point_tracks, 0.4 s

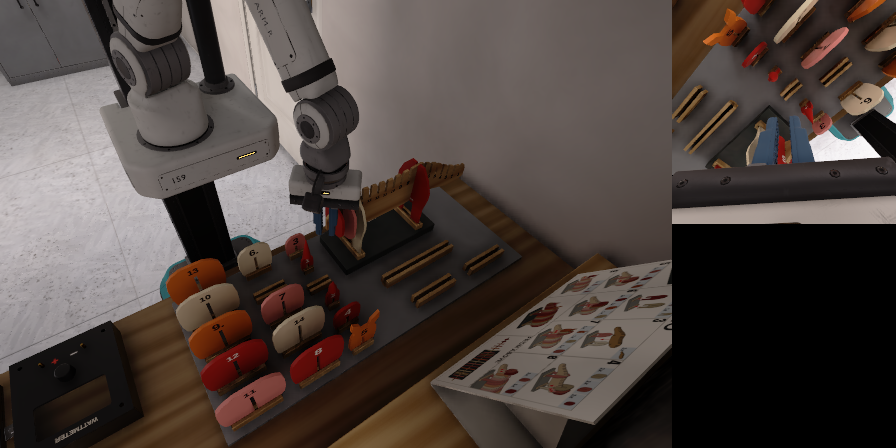R -18 6 673, -2 67 74, -99 -9 5, 12. Base. Camera 1495, 3 -67 -74
0: (325.0, 175.0, 0.584)
1: (333.6, 227.0, 0.672)
2: (315.9, 225.3, 0.674)
base: (0.000, 0.000, 0.000)

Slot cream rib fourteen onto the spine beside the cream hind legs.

0: (310.2, 205.1, 0.568)
1: (320.3, 256.3, 0.653)
2: (303.9, 250.3, 0.661)
